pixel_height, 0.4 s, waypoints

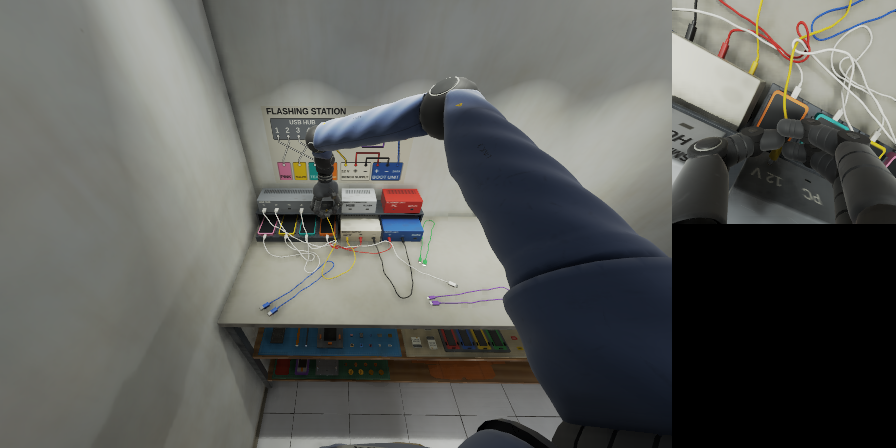R -43 628 802, 1 100 -3, -91 -1 -41, 0, tips 0 -11 159, 15 1 159, -15 8 161. Base. Camera 754, 0 65 76, 100 0 0

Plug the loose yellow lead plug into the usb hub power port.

R326214126500500500500t500505497i500498500m500495498 B500500500
